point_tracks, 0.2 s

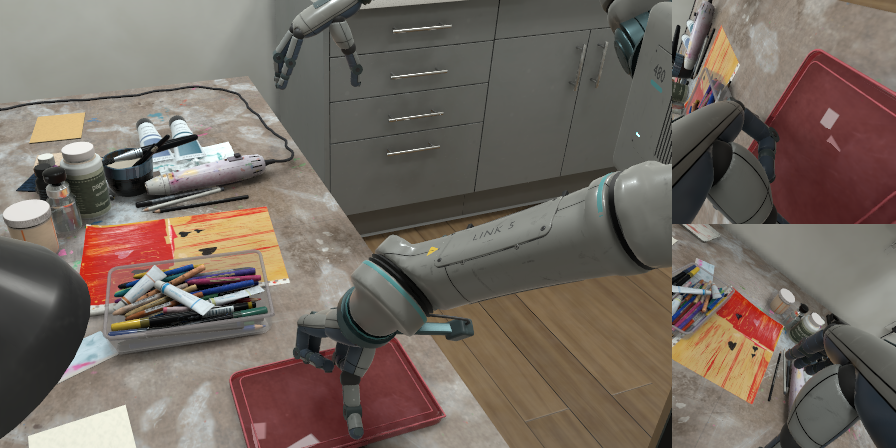R -27 -219 964, 0 85 53, -99 8 -13, 93, tips 15 -10 122, 21 103 119, 4 105 123, -13 105 119, -28 101 98. L -6 197 743, -26 92 30, 29 37 -88, 93, tips 15 37 105, 19 -31 74, 4 -132 103, -8 -26 68, -19 -29 65. Camera 570, 0 -85 -53
0: (315.7, -2.3, 0.901)
1: (353.5, 77.5, 0.972)
2: (279.9, 81.4, 0.957)
3: (0.015, -0.010, 0.122)
4: (0.021, 0.103, 0.119)
5: (0.004, 0.105, 0.123)
6: (-0.013, 0.105, 0.119)
7: (-0.028, 0.101, 0.098)
10: (357.1, 300.4, 0.707)
11: (344.2, 421.8, 0.693)
12: (317.1, 363.3, 0.793)
13: (0.015, 0.037, 0.105)
14: (0.019, -0.031, 0.074)
15: (0.004, -0.132, 0.103)
16: (-0.008, -0.026, 0.068)
17: (-0.019, -0.029, 0.065)

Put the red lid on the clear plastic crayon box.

0: (315.8, -2.3, 0.901)
1: (353.5, 77.5, 0.972)
2: (279.9, 81.4, 0.957)
10: (357.3, 302.6, 0.708)
11: (344.3, 423.7, 0.694)
12: (316.9, 365.1, 0.794)
15: (0.004, -0.132, 0.102)
16: (-0.009, -0.026, 0.069)
17: (-0.017, -0.029, 0.064)
